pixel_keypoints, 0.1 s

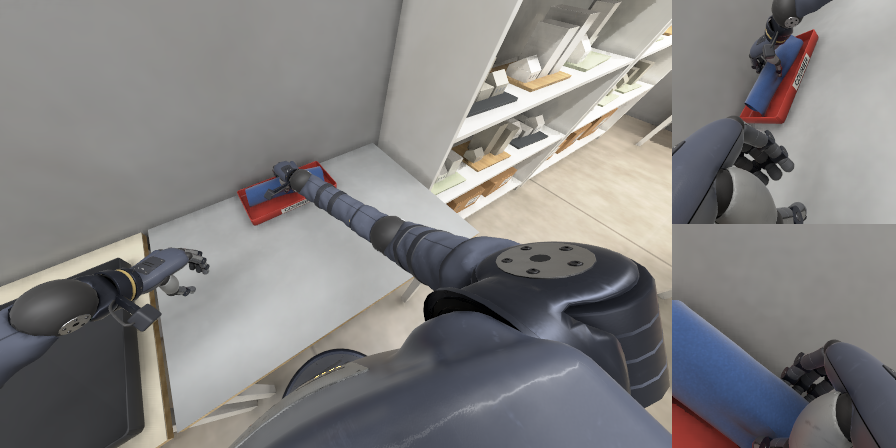R -204 -159 856, -20 24 95, -52 -85 11, 44, tips 19 14 125, 21 73 126, 4 72 125, -12 70 122, -28 68 110. L -319 126 512, 3 51 86, -27 83 -48, 30, tips 15 -24 124, 21 -70 126, 4 -69 125, -12 -70 122, -28 -72 109. Base. Head -29 54. Camera 651, 0 -59 -81

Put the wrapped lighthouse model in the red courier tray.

R448422499452452500445435498t499536491i500482496m501491498r500496499l500499500 L324552499t500500500i500500500m500500500r500500500l500500500 B500500500 E500499
